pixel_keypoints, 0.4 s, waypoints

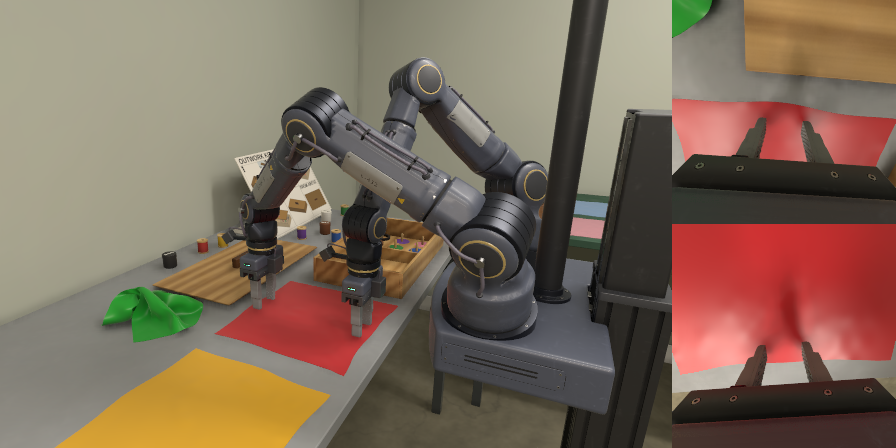R 55 213 966, 0 95 30, 44 -27 86, 44. L -169 176 1075, -1 95 30, 44 -26 86, 45. Base. Camera 510, 1 -95 -30

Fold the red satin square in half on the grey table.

R526573502 L426543501 B500500500
